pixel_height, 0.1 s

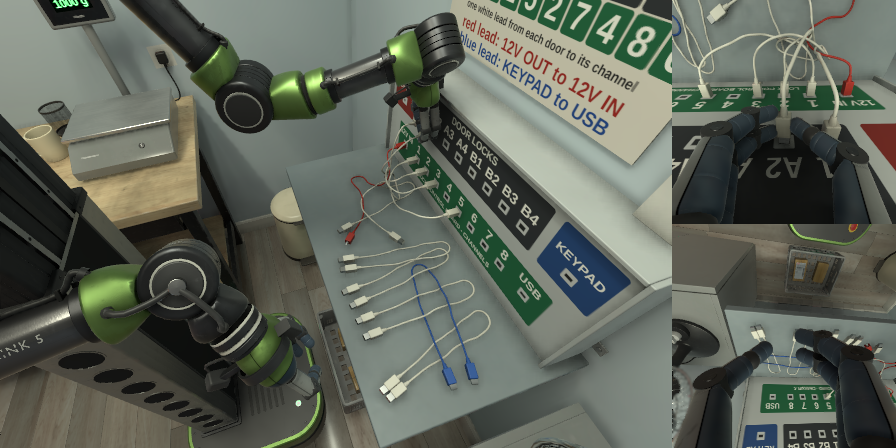R -68 491 153, 32 93 18, -50 0 87, 23, tips 0 -21 146, 12 20 147, -12 20 147. L 183 444 647, 17 98 5, -20 -2 98, 11, tips 0 14 144, 12 -15 147, -12 -13 147. Base. Camera 657, -4 76 64, 100 5 0

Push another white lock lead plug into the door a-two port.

R306357166500500500501t500500500i500500500m500500500 L423131212500500500489t500488496i500509497m500510496 B500500500
